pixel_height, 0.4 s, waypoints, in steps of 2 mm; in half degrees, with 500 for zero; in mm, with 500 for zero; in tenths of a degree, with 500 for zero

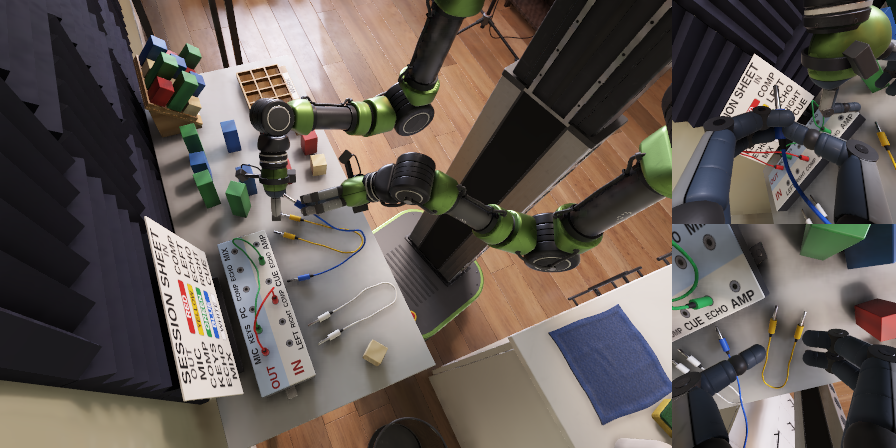R -81 846 468, 1 100 -6, -6 6 100, 36, tips 0 -27 130, 12 26 131, -12 26 131. L -21 704 389, -95 27 -16, 14 81 57, 0, tips 0 7 126, 12 1 128, -12 -14 131. Base. Camera 1747, 6 89 44, 100 -7 0

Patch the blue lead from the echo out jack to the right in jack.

R284217442486527473500t500500500i500500500m500500500 L299183556477512515500t500493497i500503498m500510495 B500499500
